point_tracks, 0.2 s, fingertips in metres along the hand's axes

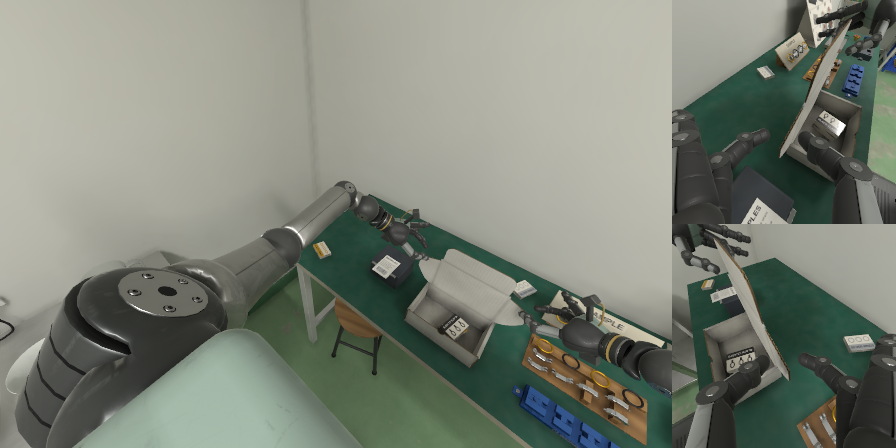R 506 227 656, -28 -12 95, 94 -23 25, 32, tips 0 -26 145, 23 101 131, 0 24 146, -23 101 131. L 277 83 807, 81 55 21, -25 65 -72, 32, tips 0 25 145, 23 -99 132, 0 -24 146, -23 -103 129. Base. Camera 1655, 0 -74 -67
0: (590.5, 337.3, 0.541)
1: (525.1, 315.1, 0.649)
2: (540.3, 308.7, 0.662)
3 thumb: (0.000, -0.026, 0.145)
4 index: (0.023, 0.101, 0.131)
5 middle: (0.000, 0.024, 0.146)
6 ring: (-0.023, 0.101, 0.131)
10: (394.0, 228.4, 0.782)
11: (422.9, 255.3, 0.789)
12: (423.0, 243.5, 0.826)
13 thumb: (0.000, 0.025, 0.145)
14 index: (0.023, -0.099, 0.132)
15 middle: (0.000, -0.024, 0.146)
16 ring: (-0.023, -0.103, 0.129)
base: (0.000, 0.000, 0.000)

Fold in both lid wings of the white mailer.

0: (580.4, 338.0, 0.558)
1: (519.5, 315.7, 0.667)
2: (532.0, 310.5, 0.678)
3 thumb: (0.000, -0.021, 0.145)
4 index: (0.023, 0.103, 0.129)
5 middle: (0.000, 0.020, 0.146)
6 ring: (-0.023, 0.103, 0.129)
10: (395.0, 232.3, 0.789)
11: (423.7, 257.8, 0.799)
12: (423.8, 248.0, 0.829)
13 thumb: (0.000, 0.022, 0.145)
14 index: (0.023, -0.103, 0.129)
15 middle: (0.000, -0.019, 0.146)
